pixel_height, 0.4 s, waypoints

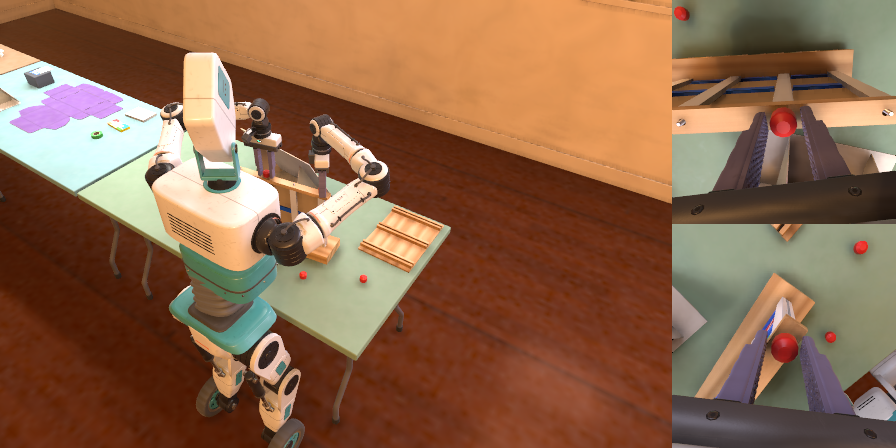R -42 1023 1332, 0 100 0, 1 0 -100, 37. L -253 1022 1433, 0 100 0, -94 0 34, 37. Base. Camera 1334, 0 66 75, 100 -1 0

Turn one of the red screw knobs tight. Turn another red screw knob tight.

R322189310501397500500 L265172311499392500500 B500500500
